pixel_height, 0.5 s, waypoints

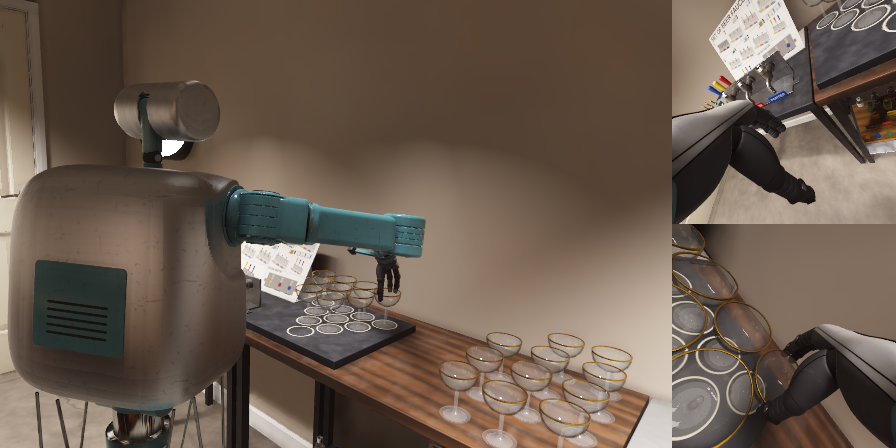R 171 428 1355, 2 100 0, 47 -1 88, 79, tips 15 1 125, 21 94 126, 4 95 126. L -417 463 1247, 0 100 0, -23 0 -97, 88, tips 15 5 124, 21 -98 125, 4 -98 125. Base. Camera 555, 1 16 99, 100 -4 0

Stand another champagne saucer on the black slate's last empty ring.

R386292127500500500517t500491499i500509499m500508500 Lt500500500i500500500m500500500 B500500500
